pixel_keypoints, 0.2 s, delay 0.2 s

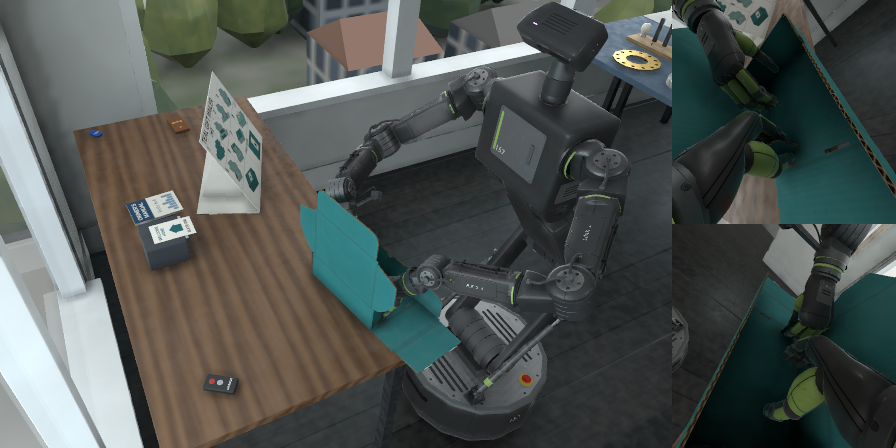R 55 124 1498, -9 77 64, 45 60 -66, 75, tips 15 1 125, 21 92 125, 4 91 126, -12 92 121, -28 93 108. L 118 224 1428, -18 85 50, 77 44 -46, 0, tips 17 -41 124, 23 -54 125, 5 -53 126, -11 -51 121, -26 -51 108. Base. Camera 1134, 3 -75 -66

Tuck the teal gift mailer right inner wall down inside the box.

R524533517511566515526598519t500500500i500500500m500500500r500500500l500501499 L555574502550634501541626503t500503500i498496500m499497500r500497500l499498500 B500500500
